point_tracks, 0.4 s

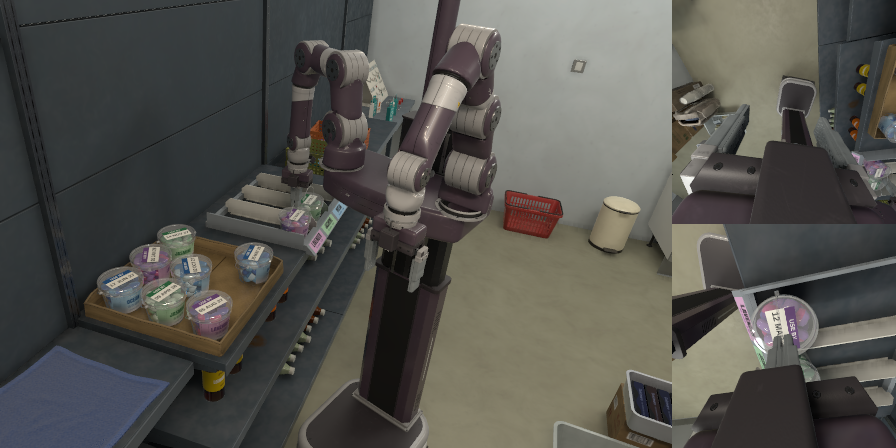R -138 -73 1686, -8 87 49, -95 -22 22, 3. L 113 100 999, -8 87 49, -79 -36 50, 94. Base. Camera 905, 9 -87 -49
0: (296.5, 169.3, 1.628)
1: (298.0, 202.3, 1.684)
2: (291.8, 200.9, 1.689)
10: (399.2, 220.9, 0.940)
11: (367.4, 261.3, 1.027)
12: (414.8, 284.2, 0.970)
base: (0.000, 0.000, 0.000)

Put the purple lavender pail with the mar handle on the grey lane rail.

0: (296.5, 169.5, 1.629)
1: (301.1, 203.1, 1.683)
2: (288.6, 200.4, 1.693)
10: (399.1, 220.7, 0.940)
11: (367.3, 261.1, 1.027)
12: (414.7, 284.0, 0.970)
